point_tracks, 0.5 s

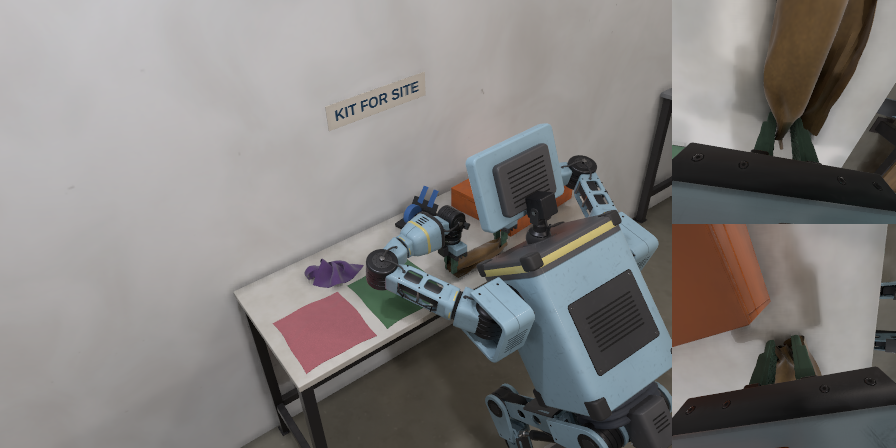R 596 61 1901, 16 80 57, 53 42 -74, 21. L 399 152 1815, 13 82 56, 50 43 -75, 20. Base. Camera 1213, -13 -82 -56
0: (499.8, 212.8, 1.832)
1: (495.1, 237.3, 1.916)
2: (503.6, 242.2, 1.886)
10: (449.9, 239.1, 1.748)
11: (453.9, 269.7, 1.801)
12: (446.3, 264.1, 1.830)
base: (0.000, 0.000, 0.000)

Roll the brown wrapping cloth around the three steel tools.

0: (499.4, 213.2, 1.834)
1: (496.5, 238.5, 1.912)
2: (501.8, 241.5, 1.894)
10: (449.9, 239.5, 1.749)
11: (452.3, 269.0, 1.808)
12: (447.3, 265.3, 1.827)
